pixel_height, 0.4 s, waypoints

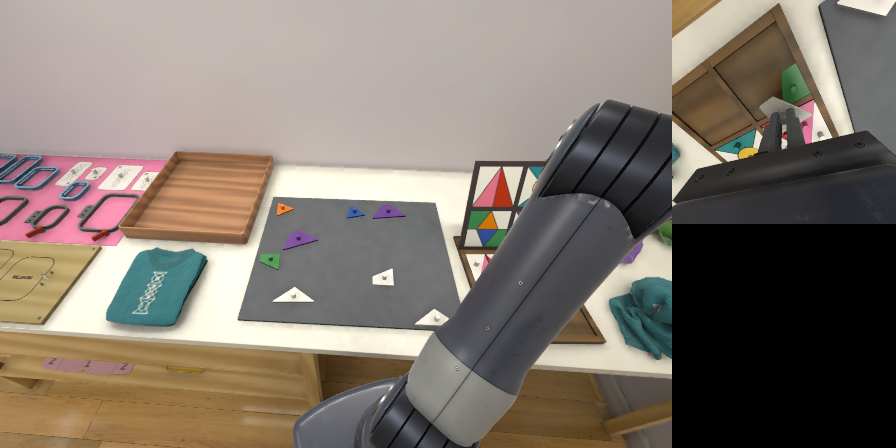R 410 621 395, 0 100 1, -97 0 23, 10. Base. Camera 690, 0 73 69, 100 0 0

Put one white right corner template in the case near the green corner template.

R525293052499513500490 B500500500
